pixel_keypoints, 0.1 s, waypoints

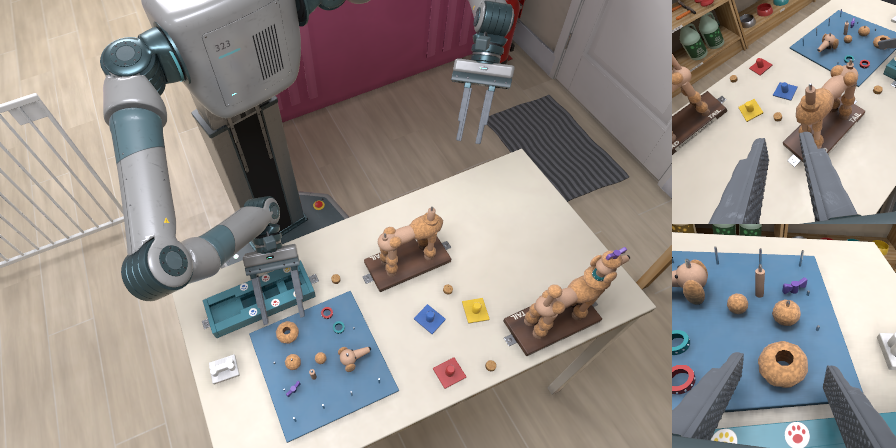R -129 224 1255, 19 97 12, -98 20 -4, 78. L 307 -200 1179, -15 97 21, -96 -20 21, 32. Base. Camera 2018, -8 -54 -84

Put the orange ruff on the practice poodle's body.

R439581503468644503429656503 L642290500620367500643372500 B501500500
